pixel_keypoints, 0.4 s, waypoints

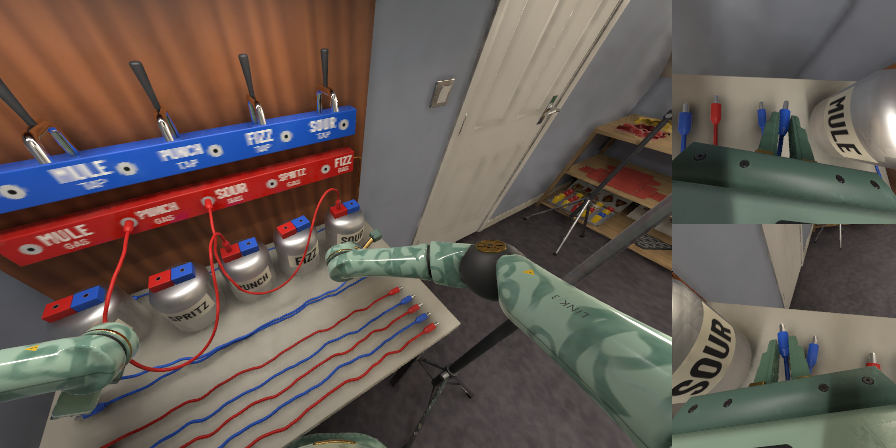R 118 97 709, 49 3 87, 78 44 -45, 15. L -493 315 437, -66 57 49, -20 -76 61, 14. Base. Camera 613, 0 -72 -69

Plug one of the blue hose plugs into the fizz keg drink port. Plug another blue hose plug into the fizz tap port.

R525541340536537365543542373 L261628361279665408278681428 B500500500
